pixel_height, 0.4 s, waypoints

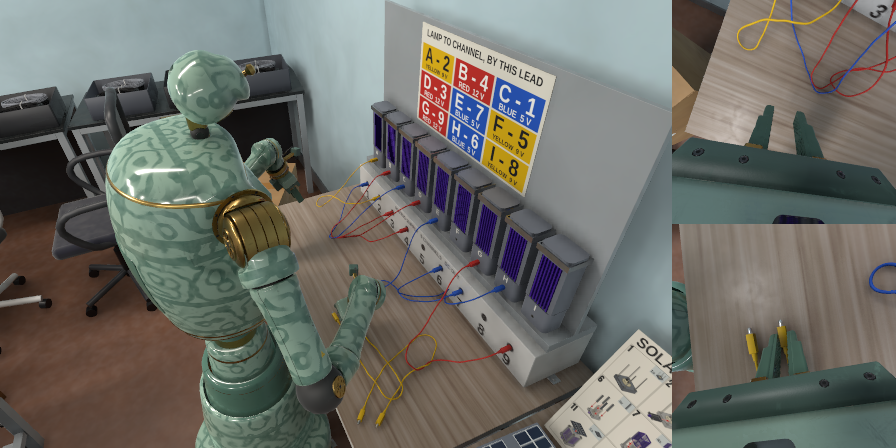R -17 965 802, -22 86 45, 90 0 43, 11. L -180 825 1188, 32 93 20, 53 0 -85, 28. Base. Camera 981, -4 63 78, 100 6 0

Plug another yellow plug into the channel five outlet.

R355281109500540500495 L296195156
